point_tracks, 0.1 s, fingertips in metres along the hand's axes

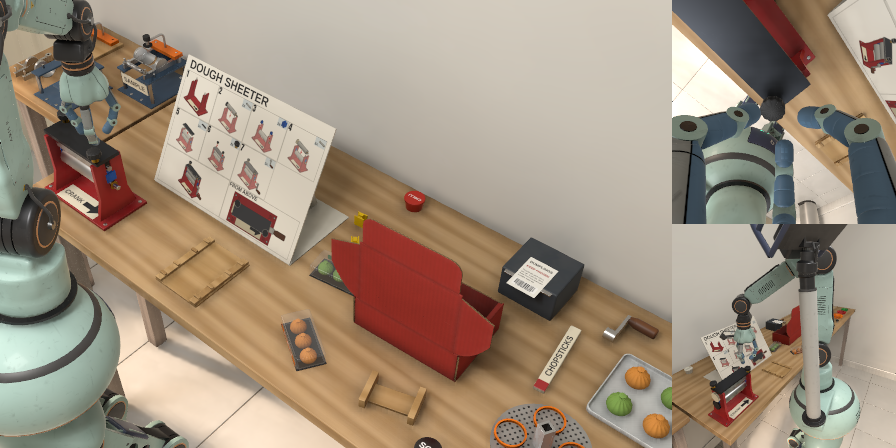R -482 -185 1655, 0 72 69, 93 26 -27, 35, tips 0 -32 146, 20 11 147, -19 11 146. Base. Camera 2076, 0 -73 -69
0: (81.6, 80.3, 1.572)
1: (82.8, 127.7, 1.662)
2: (106.0, 133.9, 1.647)
3 thumb: (0.000, -0.032, 0.146)
4 index: (0.020, 0.011, 0.147)
5 middle: (-0.019, 0.011, 0.146)
base: (0.000, 0.000, 0.000)

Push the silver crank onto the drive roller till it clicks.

0: (86.7, 69.3, 1.569)
1: (87.6, 117.6, 1.659)
2: (110.9, 123.6, 1.644)
5 middle: (-0.018, 0.011, 0.146)
